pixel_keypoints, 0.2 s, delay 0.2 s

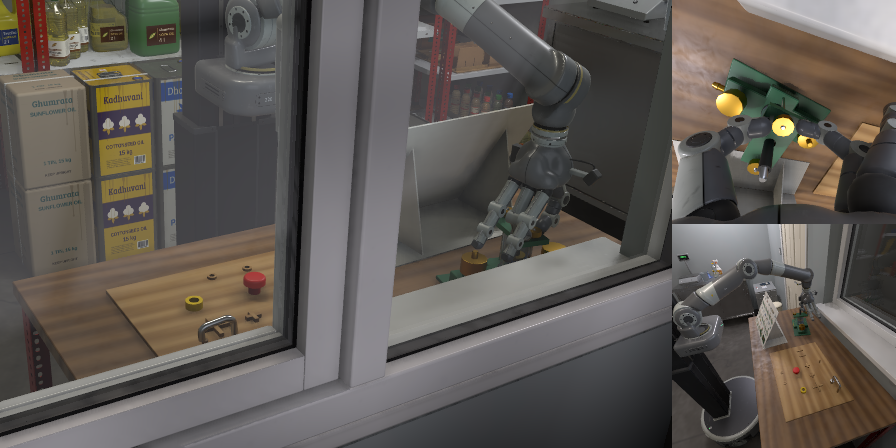R 349 18 1622, -5 90 43, -70 27 -66, 29, tips 0 -28 158, 30 125 157, 0 25 160, -30 125 157. Base. Camera 1641, 6 -90 -43

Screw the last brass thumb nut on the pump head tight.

R705420500700510496690517505t500504500i500500501m500495500r500500500 B500500500
